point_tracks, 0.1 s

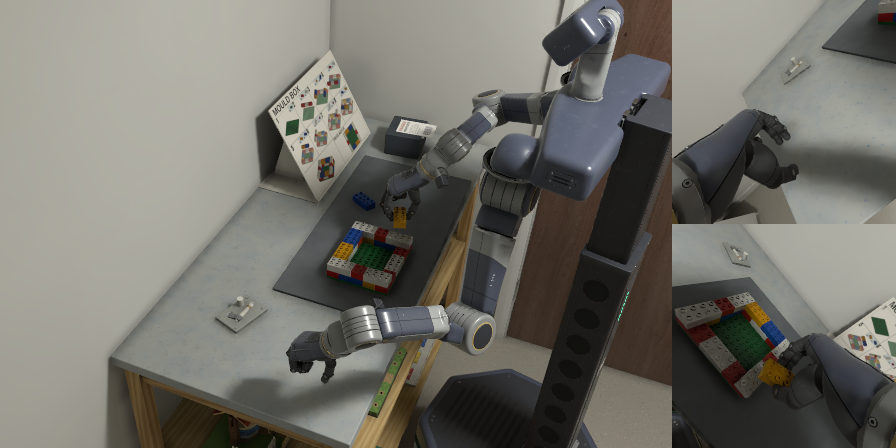R 164 -23 1921, -3 79 62, -100 -6 4, 26, tips 15 26 124, 24 67 125, 6 67 125, -10 42 56, -22 42 51. L -46 303 1540, -3 79 61, 83 36 -43, 39, tips 15 -19 124, 24 -73 125, 7 -73 125, -10 -40 66, -21 -39 59. Base. Camera 1269, 3 -79 -62
0: (402.6, 175.4, 1.847)
1: (407.7, 214.5, 1.920)
2: (389.9, 213.3, 1.922)
3: (0.015, 0.026, 0.124)
4: (0.024, 0.067, 0.125)
5: (0.006, 0.067, 0.125)
6: (-0.010, 0.042, 0.056)
7: (-0.022, 0.042, 0.051)
10: (313.2, 329.3, 1.467)
11: (324.4, 376.8, 1.528)
12: (301.1, 364.0, 1.553)
13: (0.015, -0.019, 0.124)
14: (0.024, -0.073, 0.125)
15: (0.007, -0.073, 0.125)
16: (-0.010, -0.040, 0.066)
17: (-0.021, -0.039, 0.059)
base: (0.000, 0.000, 0.000)

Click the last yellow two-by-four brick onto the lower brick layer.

0: (403.4, 185.2, 1.817)
1: (405.4, 224.8, 1.889)
2: (393.3, 222.9, 1.894)
3: (0.018, 0.055, 0.113)
4: (0.022, 0.051, 0.120)
5: (0.005, 0.054, 0.120)
10: (313.3, 329.4, 1.467)
11: (324.5, 376.9, 1.528)
12: (301.2, 364.1, 1.553)
13: (0.015, -0.020, 0.124)
15: (0.007, -0.074, 0.125)
17: (-0.021, -0.040, 0.059)
